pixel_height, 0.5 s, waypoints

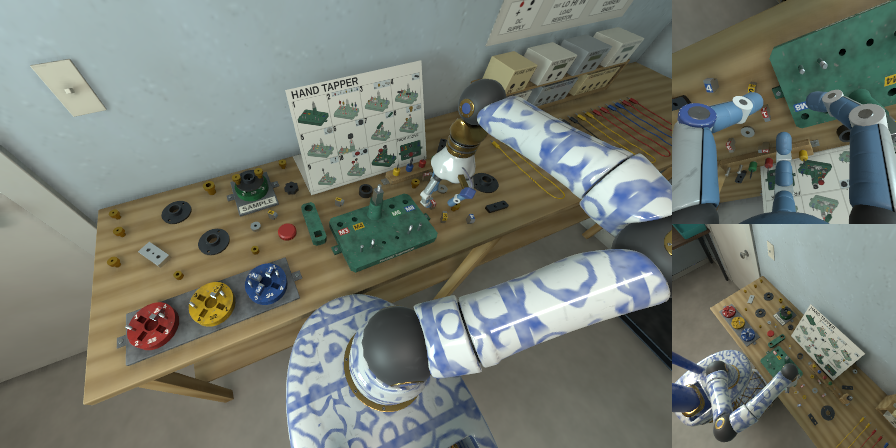R 253 533 456, 0 100 0, -89 0 45, 49, tips 0 -32 146, 29 17 147, -28 16 146. Base. Head -22 55. Camera 675, 0 82 57, 100 0 0

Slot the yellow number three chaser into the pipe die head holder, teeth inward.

R449203072501528500501t500500500i500500500m499500500 B500500500
